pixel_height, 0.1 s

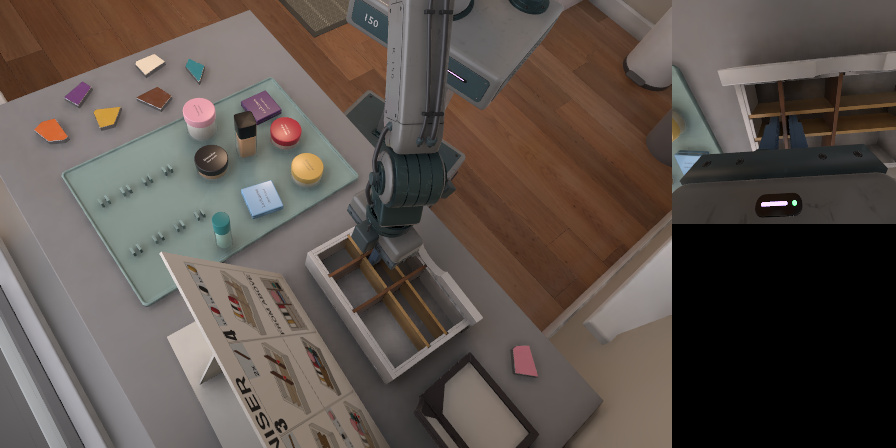R 152 682 305, 0 100 -1, 56 -1 -83, 13. Camera 721, 13 88 46, 99 -14 0

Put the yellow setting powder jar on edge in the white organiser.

R370247054501499499506
